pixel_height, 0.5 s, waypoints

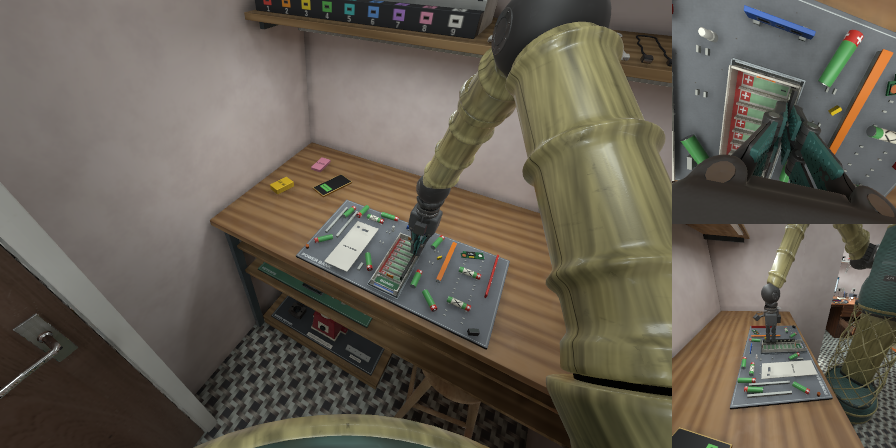R 261 738 672, 0 100 0, 86 -1 -52, 5. Base. Camera 796, 0 69 72, 100 0 0

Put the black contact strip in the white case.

R417245056500499500515 B500500500
